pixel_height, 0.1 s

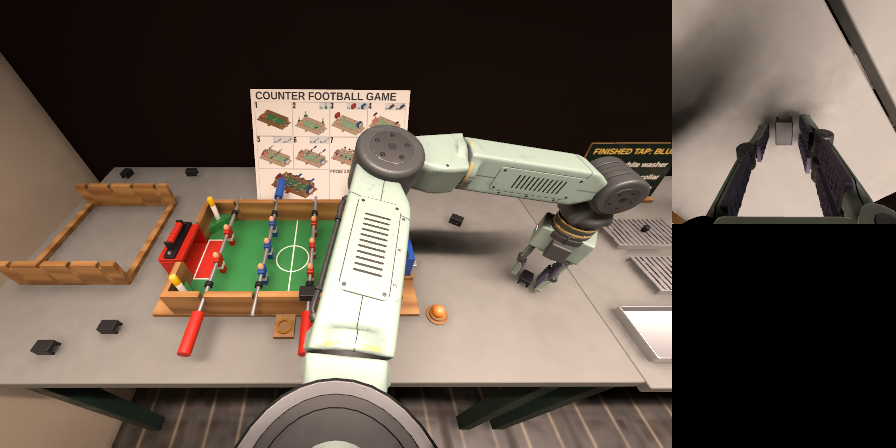R 427 520 348, 0 100 0, 79 0 -61, 37. Base. Head 0 46. Camera 548, 0 72 69, 100 0 0

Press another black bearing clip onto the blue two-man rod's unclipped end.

R527275022500500500500 B500500500 E500500
